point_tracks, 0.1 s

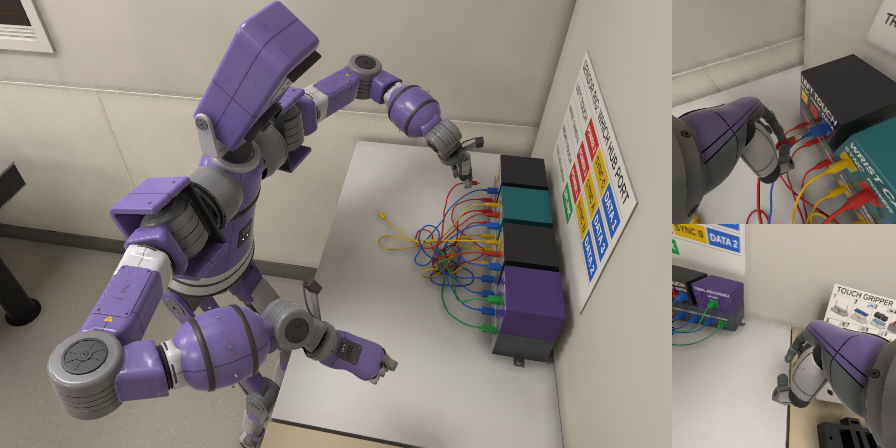R 63 261 951, 20 47 86, 92 22 -33, 12, tips 17 28 107, 17 66 108, 7 43 74, -10 40 66. L 371 -105 1410, 34 84 41, -25 50 -83, 0, tips 19 -35 106, 20 -56 108, 7 -46 62, -11 -43 55. Base. Camera 1041, -3 -72 -69
0: (358.2, 345.3, 0.848)
1: (360.7, 359.4, 0.956)
2: (376.5, 364.6, 0.946)
3: (0.017, 0.028, 0.107)
4: (0.017, 0.066, 0.108)
5: (0.007, 0.043, 0.074)
6: (-0.010, 0.040, 0.066)
10: (457.8, 146.1, 1.360)
11: (468.1, 186.8, 1.401)
12: (468.3, 183.5, 1.418)
13: (0.019, -0.035, 0.106)
14: (0.020, -0.056, 0.108)
15: (0.007, -0.046, 0.062)
16: (-0.011, -0.043, 0.055)
base: (0.000, 0.000, 0.000)

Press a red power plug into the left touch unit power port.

0: (358.3, 345.4, 0.848)
1: (360.6, 359.5, 0.957)
2: (376.7, 364.8, 0.946)
10: (463.1, 142.3, 1.394)
11: (474.0, 181.9, 1.434)
12: (473.9, 178.9, 1.451)
13: (0.020, -0.048, 0.099)
14: (0.022, -0.043, 0.099)
15: (0.007, -0.045, 0.062)
16: (-0.011, -0.043, 0.056)
